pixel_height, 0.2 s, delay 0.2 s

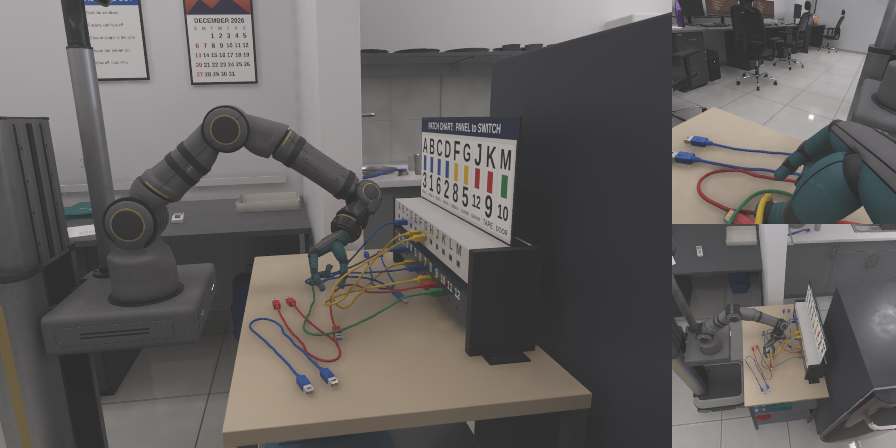R -18 305 794, 15 77 -62, -97 0 -24, 13, tips 13 21 104, 13 58 106, 5 36 62. Base. Camera 394, -1 23 97, 100 3 0

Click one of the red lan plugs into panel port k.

R331300056500500500499t500501501i500500500m500500500 B500500500
